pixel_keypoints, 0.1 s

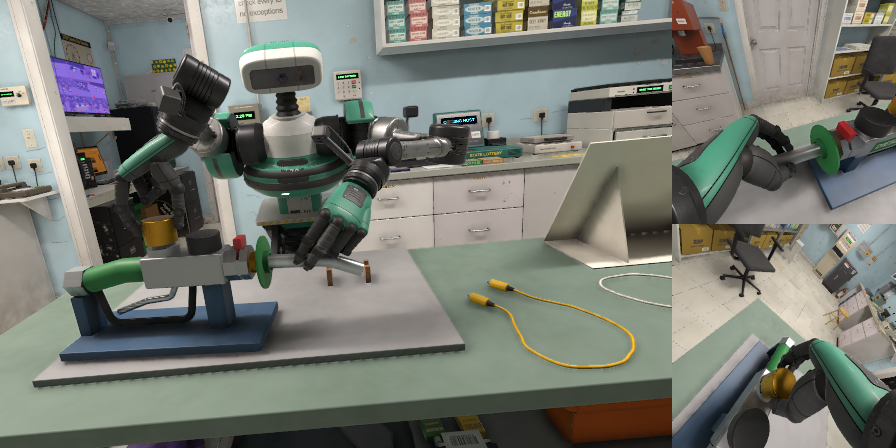R -274 0 582, 11 95 28, -99 12 -5, 41, tips 13 16 124, 24 72 125, 5 73 125, -10 43 56, -22 42 51. L -45 51 589, -53 83 18, 3 -19 98, 14, tips 16 -31 124, 24 -60 125, 7 -61 125, -10 -42 56, -22 -42 51. Base. Camera 329, -9 -96 -26

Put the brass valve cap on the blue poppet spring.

R300380495343492512297505482t500499500i500502500m500502500r500500500l500500500 L511451499470546487469551511t503468486i497517494m499517492r500500500l501501501 B500500500
